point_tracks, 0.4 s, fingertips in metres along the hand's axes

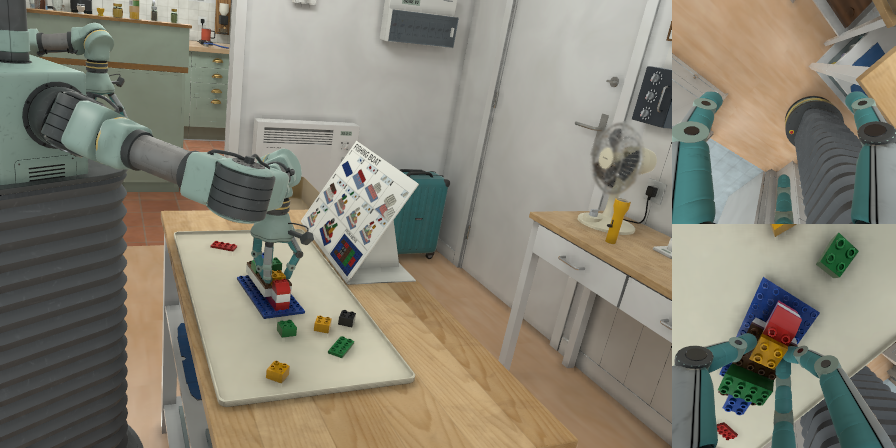R -147 112 1289, -13 94 33, -89 4 -46, 22, tips 0 -43 145, 7 3 147, -7 3 147. L -711 -304 1762, -12 93 35, 99 9 10, 142, tips 0 82 147, 71 -41 147, -71 -41 147. Base. Camera 648, 12 -93 -35
0: (272.8, 222.8, 1.249)
1: (276.8, 273.3, 1.299)
2: (258.6, 274.9, 1.279)
3 thumb: (0.000, -0.043, 0.145)
4 index: (0.007, 0.003, 0.147)
5 middle: (-0.007, 0.003, 0.147)
10: (96.4, 80.9, 1.721)
11: (125.2, 124.3, 1.771)
12: (69.2, 118.7, 1.754)
13 thumb: (0.000, 0.082, 0.147)
14 index: (0.071, -0.041, 0.147)
15 middle: (-0.071, -0.041, 0.147)
base: (0.000, 0.000, 0.000)

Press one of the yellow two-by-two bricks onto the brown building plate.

0: (274.3, 209.5, 1.253)
1: (292.3, 259.3, 1.318)
2: (245.5, 263.0, 1.267)
3 thumb: (0.000, -0.064, 0.147)
4 index: (0.041, 0.023, 0.147)
5 middle: (-0.042, 0.024, 0.146)
10: (96.3, 80.8, 1.721)
11: (125.1, 124.3, 1.771)
12: (69.2, 118.7, 1.754)
